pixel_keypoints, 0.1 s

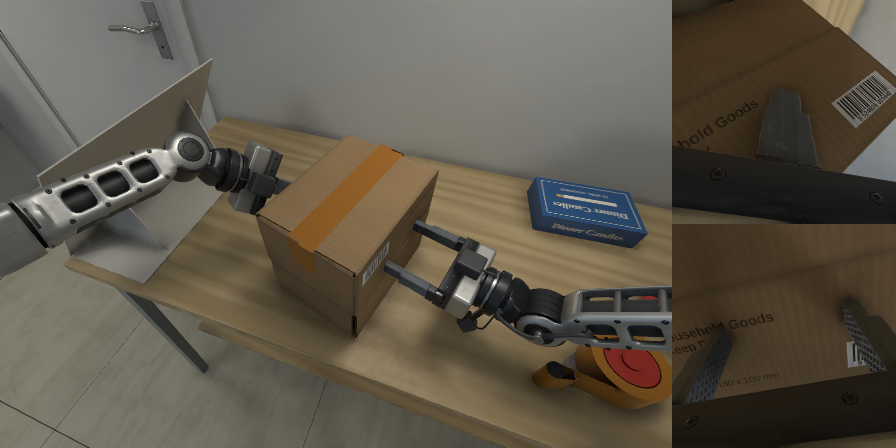R 116 38 530, -81 -43 39, -58 63 -52, 90. L -62 -56 604, 77 20 60, 39 -90 -20, 0. Base. Head 0 49. Camera 562, 0 -66 -75

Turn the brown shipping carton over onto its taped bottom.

R646576455588480444552559474 L404407463469431464465447465 B500500500
